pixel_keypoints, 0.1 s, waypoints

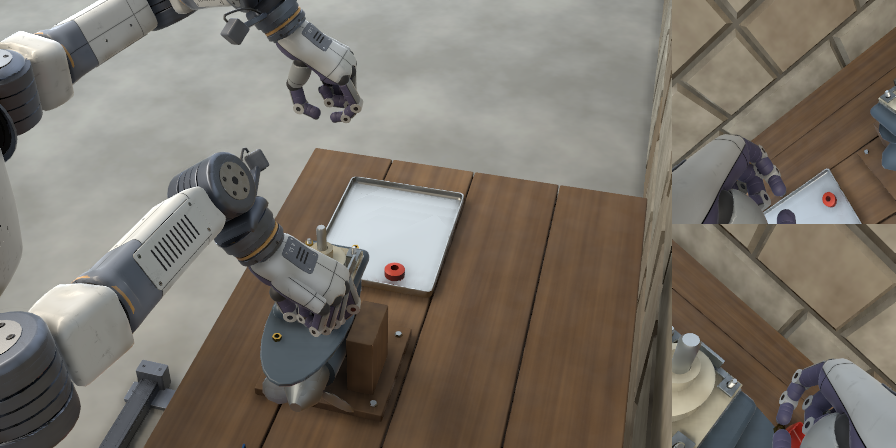R -20 121 1142, 3 78 62, 98 11 -18, 0, tips 18 36 107, 22 55 109, 7 45 62, -10 43 56, -22 42 51. L -13 -142 1346, 3 78 62, -95 -17 25, 5, tips 17 -32 106, 18 -61 108, 6 -43 75, -10 -40 66, -21 -39 60. Base. Camera 1012, -3 -78 -62

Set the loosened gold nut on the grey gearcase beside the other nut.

R477553505472665506491671504t503510495i499490494m500500500r500499500l501499501 L487230500483345500496348501t500500500i499500500m500500500r500500500l500500500 B500500500
